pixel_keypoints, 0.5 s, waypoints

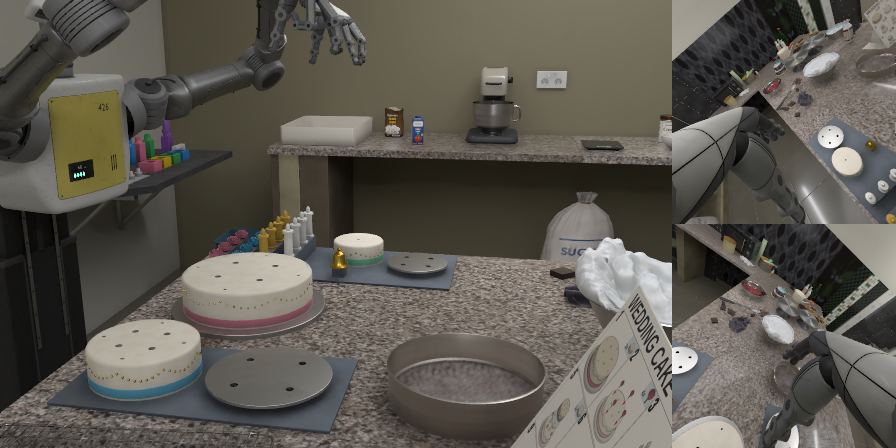R -56 -321 1297, 1 97 26, 92 10 -39, 104, tips 9 -10 133, 26 112 135, 7 113 135, -10 44 75. L -5 -401 1746, 1 97 26, -92 -10 39, 104, tips 9 10 133, 25 -112 135, 6 -113 135, -11 -113 131. Base. Camera 547, -1 -96 -26

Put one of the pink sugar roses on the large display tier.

R461157512437259506488260517t503515501i500487501m500487500r500499496 L497177500474253500520254500
